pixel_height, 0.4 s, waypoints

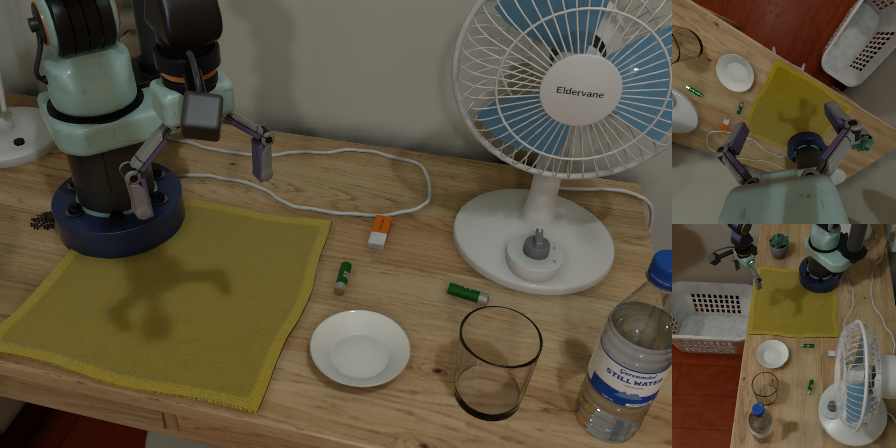R -102 325 445, 0 100 0, -86 0 -51, 91. Camera 582, 1 62 78, 100 -2 0

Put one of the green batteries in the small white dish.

R296223149500545500442
